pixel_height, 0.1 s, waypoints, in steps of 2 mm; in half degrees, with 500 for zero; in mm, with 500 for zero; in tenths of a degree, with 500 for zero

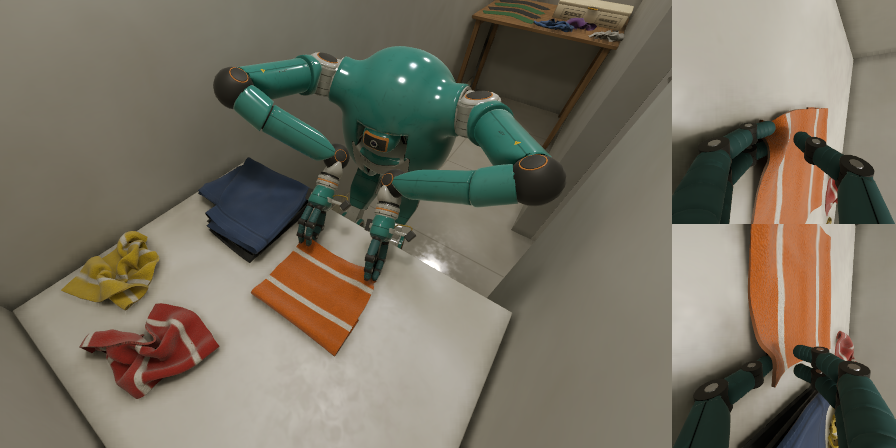R -60 656 506, -31 62 -72, -33 -78 -54, 20, tips 0 -19 146, 12 18 147, -12 18 146. L 98 658 401, -26 62 -74, -34 -78 -53, 20, tips 0 19 145, 12 -17 146, -12 -18 146. Base. Camera 1490, 2 76 65, 100 -2 0

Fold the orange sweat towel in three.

R312232419500500500499t500500500i500500500m500500500 L372266416502500500501t500501500i500499500m500500500 B500500500
